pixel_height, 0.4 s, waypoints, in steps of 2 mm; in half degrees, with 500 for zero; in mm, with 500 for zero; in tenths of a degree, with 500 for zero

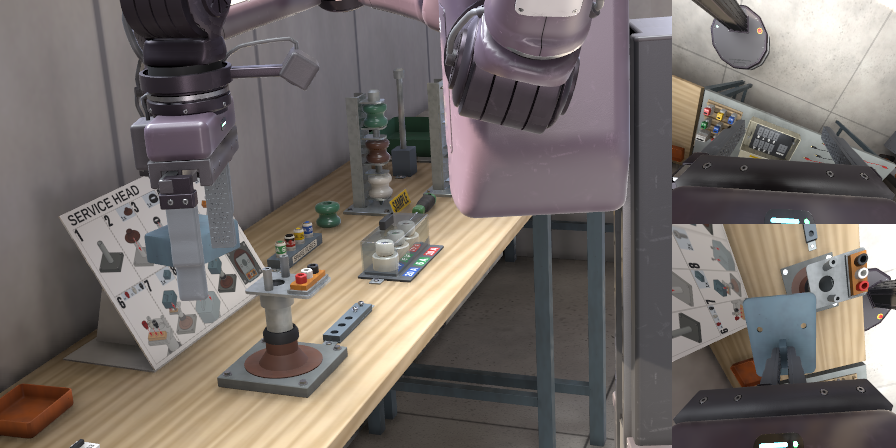R -277 494 1649, 0 100 0, 82 0 -57, 9. L -124 283 840, 0 100 0, -9 0 -100, 110. Base. Camera 1590, -2 30 95, 100 8 0

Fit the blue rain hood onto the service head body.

R200219551500421500491 L209256654
